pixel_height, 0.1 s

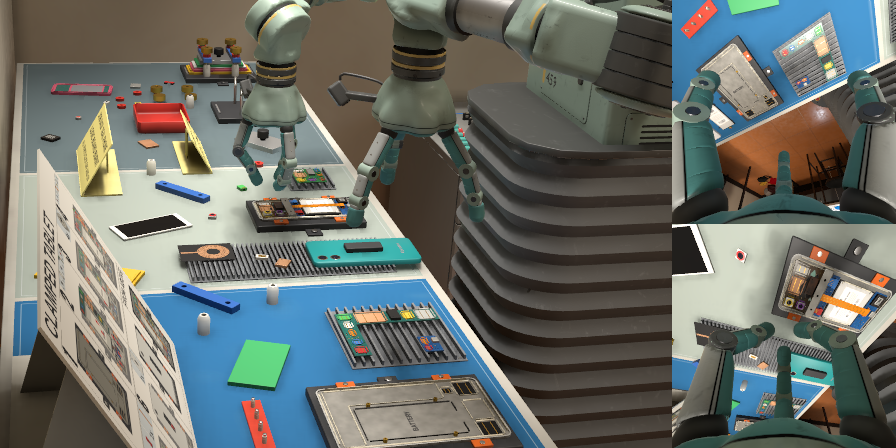R -63 606 1598, 0 100 0, 100 0 3, 26, tips 0 -21 147, 18 11 147, -18 11 146. L 109 475 1203, 0 100 0, -22 0 97, 142, tips 0 82 147, 71 -41 147, -71 -41 147. Base. Camera 696, 2 39 92, 100 -6 0

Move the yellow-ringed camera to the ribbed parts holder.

R270171090500479500499t500500500i500500500m500500500 L405198221 B500500500
